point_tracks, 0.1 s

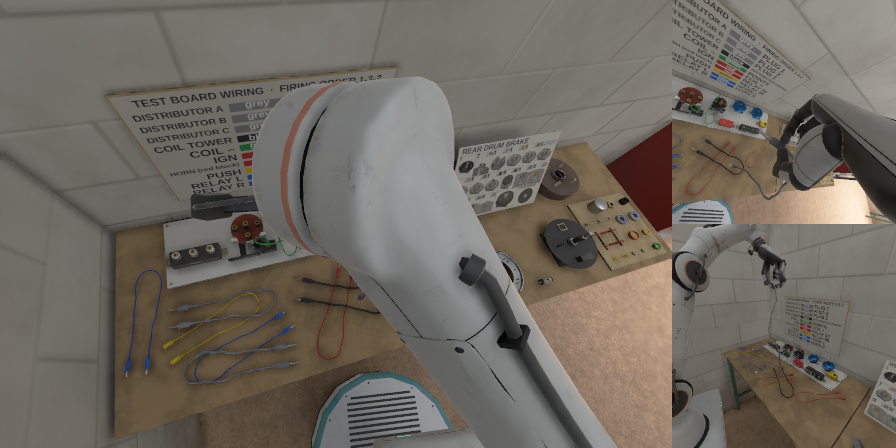R 34 -5 439, 11 52 85, 12 -85 51, 0, tips 24 51 155, 28 78 157, 10 64 89, -15 61 80, -32 59 72. Base. Camera 989, 11 -43 -89
0: (353.9, 162.9, 0.337)
1: (357.7, 225.5, 0.433)
2: (358.7, 213.9, 0.444)
3: (0.024, 0.051, 0.155)
4: (0.028, 0.078, 0.157)
5: (0.010, 0.064, 0.089)
6: (-0.015, 0.061, 0.080)
7: (-0.032, 0.059, 0.072)
base: (0.000, 0.000, 0.000)

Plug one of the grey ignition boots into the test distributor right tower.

0: (331.7, 174.1, 0.325)
1: (343.5, 234.4, 0.422)
2: (341.4, 222.2, 0.433)
3: (0.030, 0.074, 0.142)
4: (0.030, 0.058, 0.144)
6: (-0.015, 0.061, 0.079)
7: (-0.031, 0.059, 0.072)
